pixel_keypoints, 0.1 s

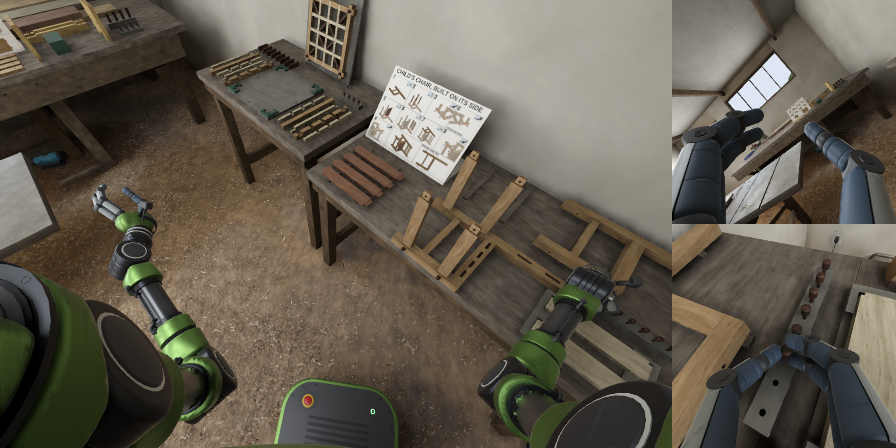R 771 223 797, 69 58 43, -32 78 -54, 4, tips 0 -10 145, 12 10 146, -12 11 146. L -608 -88 773, -63 -76 16, 35 -9 93, 45, tips 0 32 146, 12 -30 146, -12 -31 146. Base. Head 8 55. Camera 1630, 0 -57 -82

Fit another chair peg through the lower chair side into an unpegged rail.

R754583503771611491772619497t500505498i500496499m500495498 L302500500290451495269451505i500500500m500500500 B500500500
